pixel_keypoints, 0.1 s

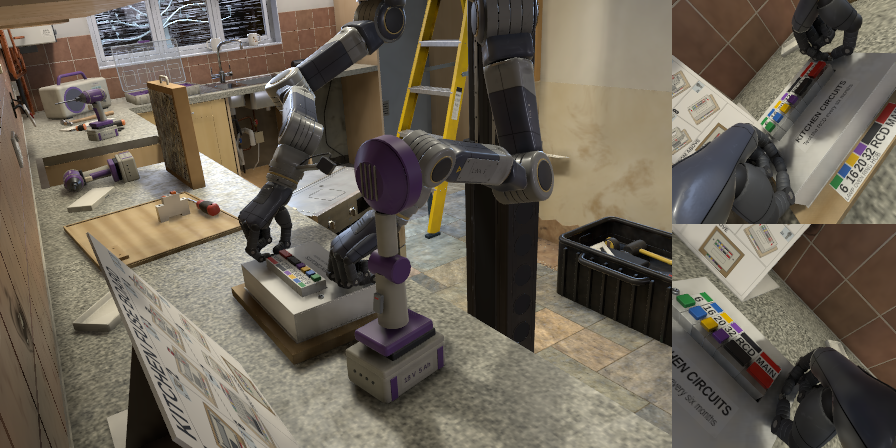R -118 65 1023, 10 92 37, -74 32 -59, 1, tips 18 36 105, 18 58 109, 7 45 64, -10 42 57, -22 42 52. L 37 106 890, 9 92 37, 98 -15 12, 0, tips 18 -41 104, 19 -53 104, 7 -44 69, -10 -41 62, -21 -40 56. Base. Camera 1402, -10 -92 -37

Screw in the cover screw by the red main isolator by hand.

R426461499441548501430556498t494499500i506500500m500500502r500500502l501499502 L516502504529602504517605504t500502502i499498503m500500500r500500500l500500500 B500500500
